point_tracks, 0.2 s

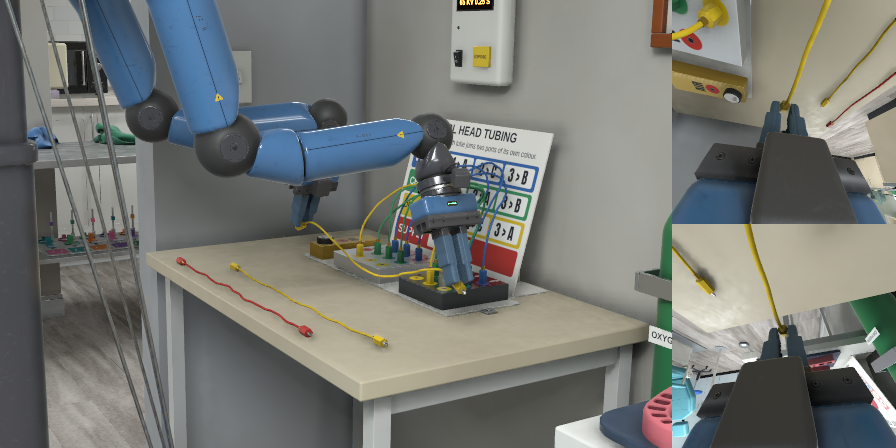R 186 79 1448, 18 97 -18, 89 -9 44, 14. L -68 -12 1885, -23 83 51, -83 11 -55, 14. Base. Camera 466, 1 -98 -20
0: (441.2, 198.9, 1.470)
1: (447.8, 276.0, 1.441)
2: (466.4, 273.6, 1.455)
10: (314.1, 165.1, 1.823)
11: (293.3, 217.9, 1.876)
12: (307.8, 216.2, 1.894)
base: (0.000, 0.000, 0.000)

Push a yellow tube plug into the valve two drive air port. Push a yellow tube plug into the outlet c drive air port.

0: (452.0, 182.1, 1.464)
1: (454.3, 260.4, 1.453)
2: (465.7, 259.4, 1.460)
10: (314.2, 150.4, 1.842)
11: (300.3, 207.2, 1.883)
12: (308.7, 206.2, 1.896)
